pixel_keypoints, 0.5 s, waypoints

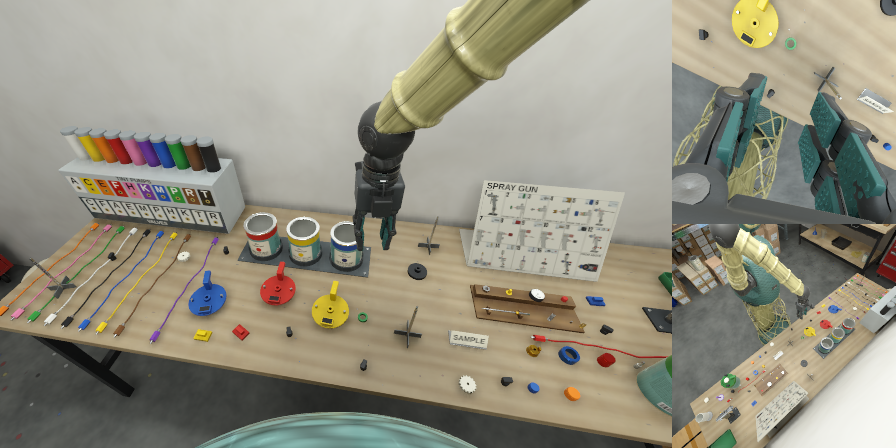R 76 25 608, -1 73 68, 100 -2 4, 40. Base. Camera 818, 0 -73 -68

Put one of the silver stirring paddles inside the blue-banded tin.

R594503578569563567595561569 B500500500
